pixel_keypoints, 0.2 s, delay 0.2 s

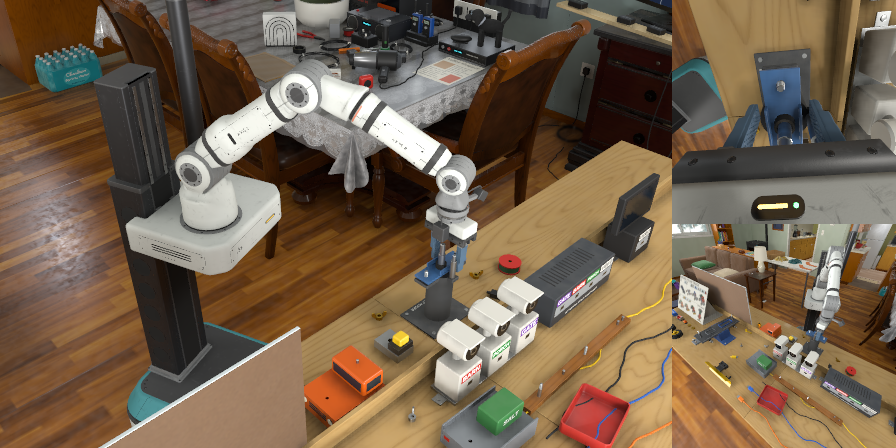R 255 80 1568, 1 82 58, 67 42 -61, 58. Base. Camera 1127, -1 -82 -57

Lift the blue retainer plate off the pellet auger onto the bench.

R614488501596540501623564501
